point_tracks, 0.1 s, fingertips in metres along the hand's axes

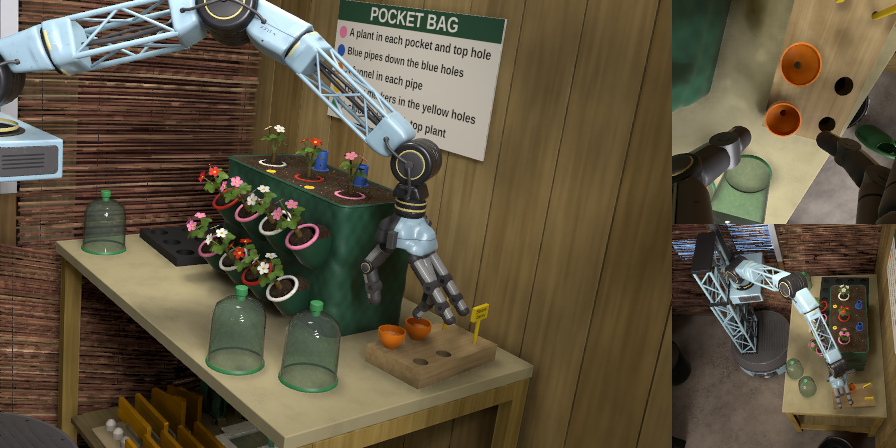R 118 150 1570, -11 96 27, 84 24 -50, 72, tips 0 -49 176, 30 125 157, 0 47 178, -30 124 157. Camera 682, 11 -96 -27
0: (404.2, 241.4, 1.538)
1: (375.5, 293.5, 1.593)
2: (417.0, 307.0, 1.547)
3 thumb: (0.000, -0.049, 0.176)
4 index: (0.030, 0.125, 0.157)
5 middle: (0.000, 0.047, 0.178)
6 ring: (-0.030, 0.124, 0.157)

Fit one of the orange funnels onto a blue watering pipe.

0: (403.4, 247.5, 1.542)
1: (374.9, 299.4, 1.596)
2: (416.0, 312.9, 1.551)
3 thumb: (0.000, -0.048, 0.176)
6 ring: (-0.030, 0.125, 0.158)
